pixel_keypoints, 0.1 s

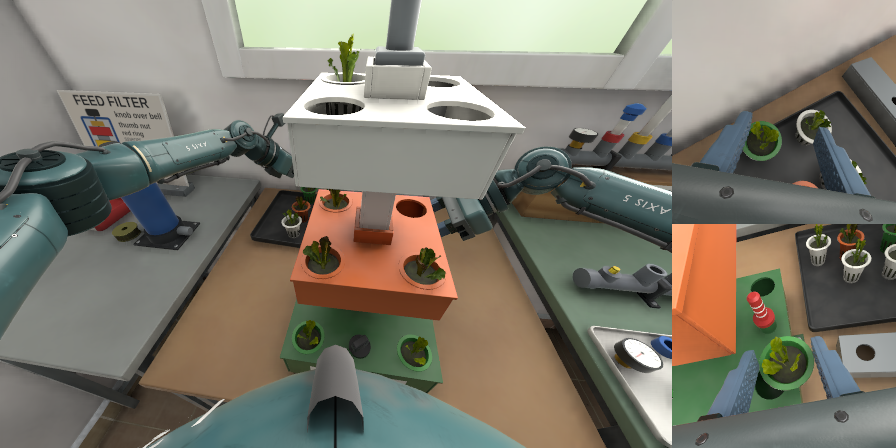R 148 8 458, -76 42 50, 11 -67 73, 52. L -84 -150 669, 61 16 77, 60 53 -59, 61. Base. Head 0 42. Camera 465, 0 -74 -67

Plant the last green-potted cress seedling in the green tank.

R646473469583540464575502459 L438397531479428534463412529 B500500500 E500500
